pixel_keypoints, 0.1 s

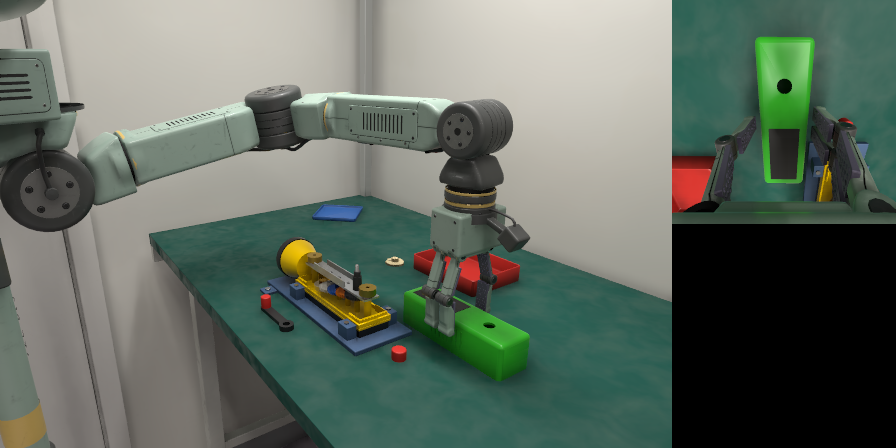R 172 118 679, 2 95 31, -84 18 -51, 70. Base. Camera 376, -2 -95 -31

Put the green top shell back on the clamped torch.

R629513504641626495606646514 B500500500
